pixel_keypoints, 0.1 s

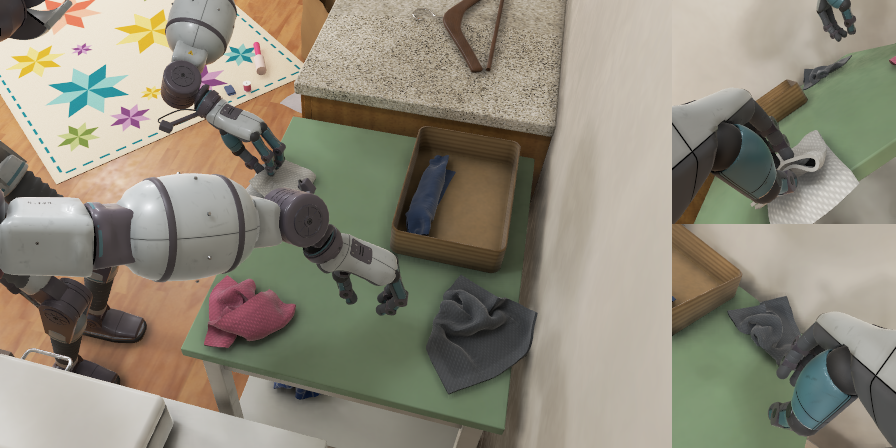R 55 129 1151, 0 65 76, 99 11 -10, 34, tips 21 31 153, 30 85 154, 6 85 154. L -158 -127 1461, 40 72 57, -82 1 57, 14, tips 22 -40 153, 30 -74 155, 6 -74 154. Camera 1079, -1 -65 -76

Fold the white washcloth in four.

R533546500514606500546611500t500500500i500500500m500500500 L402350501423414499433414502t499496499i500503500m500503500
